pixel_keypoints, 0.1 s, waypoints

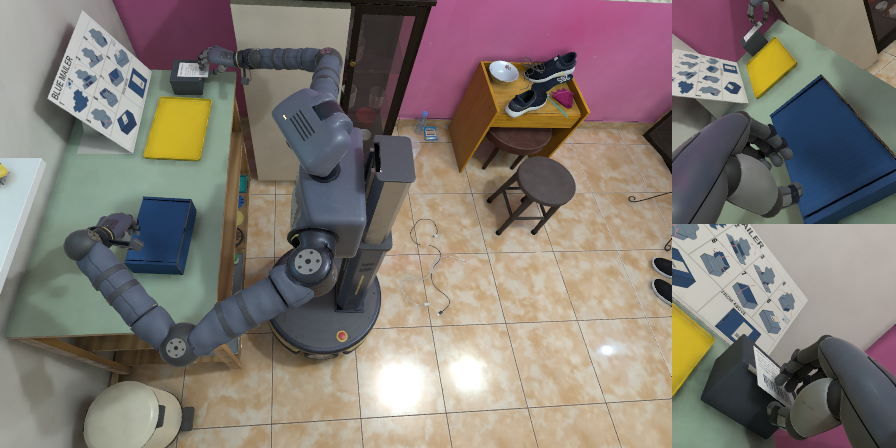R -505 -602 1531, -70 17 69, -71 -29 -64, 19, tips 16 31 124, 20 65 125, 4 65 125, -13 65 122, -27 68 109. L -567 41 1092, -11 44 89, -1 90 -44, 26, tips 15 -26 125, 21 -67 125, 4 -67 125, -12 -67 121, -28 -70 109. Base. Camera 1184, 8 -47 -88

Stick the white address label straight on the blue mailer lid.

R385248499373272497367267502t500504498i500498499m500498499r500501500l500500500 L281493500296530502299511498t500499499i500500500m500500500r500500500l500499500
